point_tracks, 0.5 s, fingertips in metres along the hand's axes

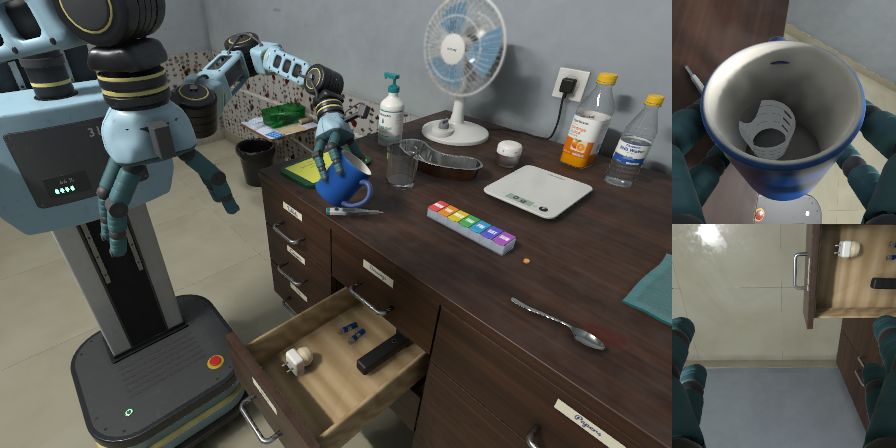R -192 -9 453, 0 83 56, 77 -35 53, 112, tips 19 -66 131, 19 66 131, -19 66 131, -19 -66 131. L 16 -101 806, 19 96 -22, -58 -7 -81, 69, tips 19 42 131, 19 -43 132, -19 -42 132, -19 42 132. Camera 1222, 0 -83 -56
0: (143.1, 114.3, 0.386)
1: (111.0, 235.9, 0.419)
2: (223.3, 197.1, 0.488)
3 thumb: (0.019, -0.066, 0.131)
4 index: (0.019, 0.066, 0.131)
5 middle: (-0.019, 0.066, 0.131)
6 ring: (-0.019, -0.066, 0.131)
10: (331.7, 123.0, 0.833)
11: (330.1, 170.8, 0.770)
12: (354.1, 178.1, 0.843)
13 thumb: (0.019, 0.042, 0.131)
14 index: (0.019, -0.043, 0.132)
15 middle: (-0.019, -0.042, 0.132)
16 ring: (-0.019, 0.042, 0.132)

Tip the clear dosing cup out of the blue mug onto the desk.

0: (142.9, 114.1, 0.386)
1: (111.0, 235.9, 0.418)
2: (223.3, 197.0, 0.488)
10: (325.8, 117.1, 0.864)
11: (315.5, 161.4, 0.804)
12: (326.9, 173.6, 0.873)
13 thumb: (0.019, 0.012, 0.125)
14 index: (0.019, 0.003, 0.119)
15 middle: (-0.019, 0.004, 0.118)
16 ring: (-0.019, -0.003, 0.119)
